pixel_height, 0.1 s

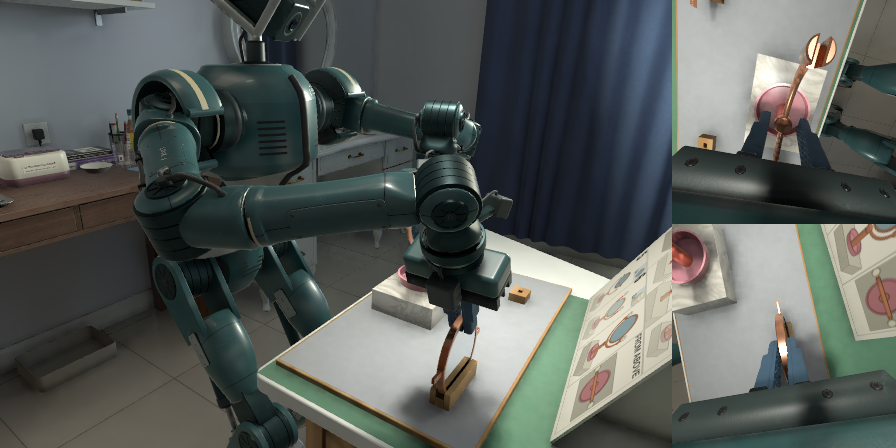R 165 315 520, 26 90 34, 80 0 -60, 9. L 159 301 756, -8 99 -12, -80 1 60, 34. Base. Camera 429, 0 34 94, 100 -1 0

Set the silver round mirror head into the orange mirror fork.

R462320113500500500491 L425235138508500494500 B500500500
